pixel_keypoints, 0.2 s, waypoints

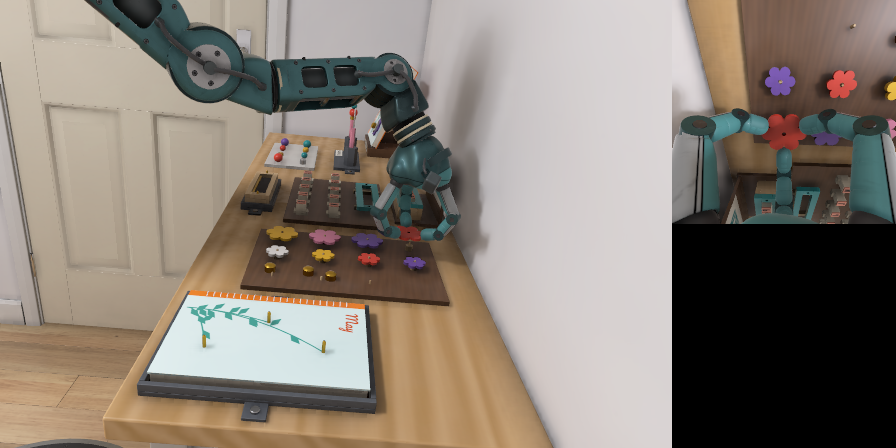R 116 18 815, -9 91 40, -88 -26 40, 39, tips 0 -28 136, 24 14 137, -24 14 137. Camera 371, 9 -91 -40

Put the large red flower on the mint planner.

R577406450578525455552512452t500504498i493496496m507496496
